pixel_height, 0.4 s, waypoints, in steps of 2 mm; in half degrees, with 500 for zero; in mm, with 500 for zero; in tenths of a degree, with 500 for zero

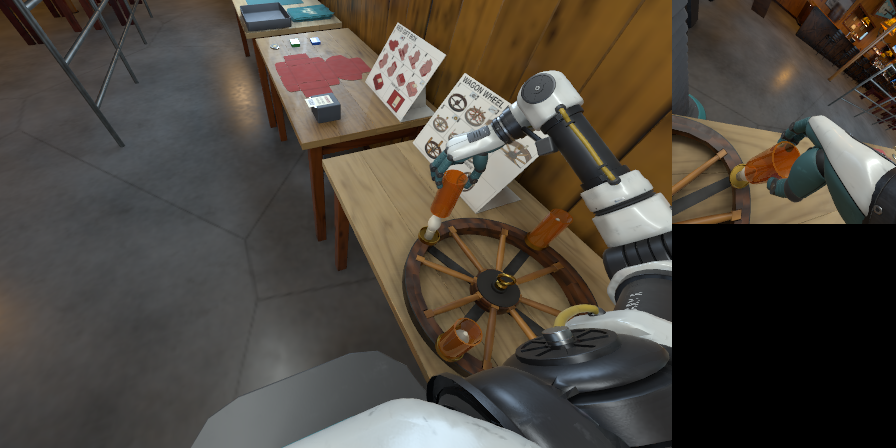R 272 442 475, -1 100 0, -99 -1 14, 47, tips 15 13 124, 24 75 125, 6 75 125, -10 43 56, -22 42 51. Base. Camera 1503, 0 78 62, 100 0 0

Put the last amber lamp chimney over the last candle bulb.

R443199500500500499485t501513499i499494499m500494498r500499500l500500500 B500500500
